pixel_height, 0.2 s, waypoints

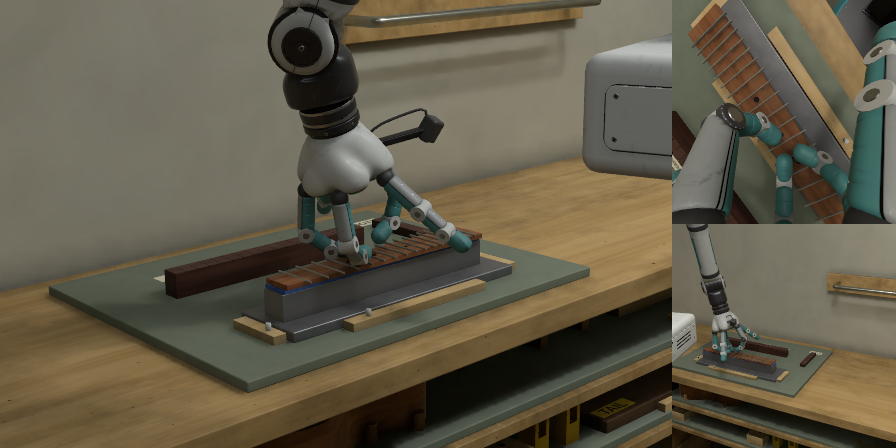R 28 344 1178, 24 95 20, -73 31 -61, 20, tips 0 -18 133, 111 -36 131, 10 15 133, -11 15 133, -113 -37 129. Base. Camera 415, -1 26 97, 100 2 0

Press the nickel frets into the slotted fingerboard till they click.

R369262057500500500499t500500500i502499498m500500500r500500500l500500500 B500500500
